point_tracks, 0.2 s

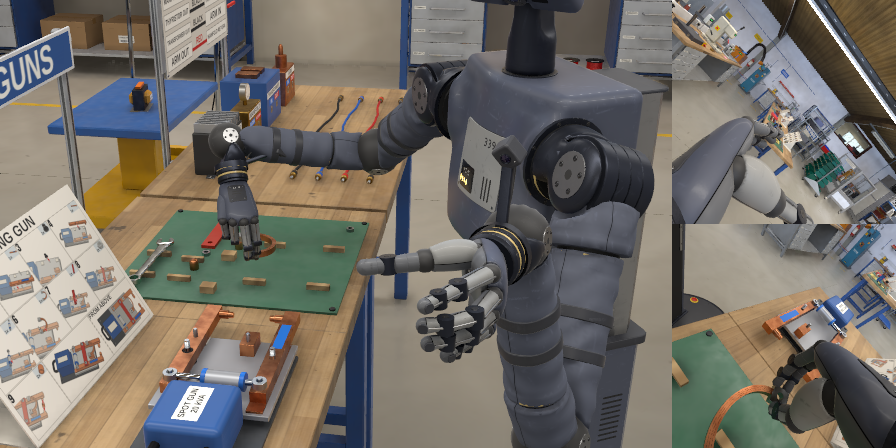R -167 53 1753, 5 91 42, 21 40 -89, 16, tips 15 28 125, 24 60 125, 6 59 125, -10 43 56, -22 42 51. L 54 56 782, -92 14 -37, -40 -27 88, 96, tips 15 12 123, 21 -106 124, 4 -106 125, -13 -107 122, -28 -104 102. Base. Camera 872, -1 -91 -41
0: (243.8, 193.6, 1.703)
1: (248.3, 246.1, 1.769)
2: (250.7, 253.9, 1.737)
3: (0.015, 0.028, 0.125)
4: (0.024, 0.060, 0.125)
5: (0.006, 0.059, 0.125)
6: (-0.010, 0.043, 0.056)
7: (-0.022, 0.042, 0.051)
10: (513.0, 265.8, 0.827)
11: (368.7, 266.1, 0.833)
12: (429.8, 310.7, 0.731)
13: (0.015, 0.012, 0.123)
14: (0.021, -0.106, 0.124)
15: (0.004, -0.106, 0.125)
16: (-0.013, -0.107, 0.122)
17: (-0.028, -0.104, 0.102)
base: (0.000, 0.000, 0.000)

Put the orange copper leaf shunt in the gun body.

0: (243.7, 200.1, 1.671)
1: (247.8, 254.9, 1.731)
2: (251.0, 259.5, 1.713)
3: (0.018, 0.059, 0.114)
4: (0.022, 0.048, 0.121)
5: (0.005, 0.046, 0.118)
6: (-0.010, 0.044, 0.056)
7: (-0.021, 0.042, 0.051)
10: (513.5, 266.1, 0.826)
11: (369.2, 266.3, 0.832)
12: (430.3, 310.9, 0.731)
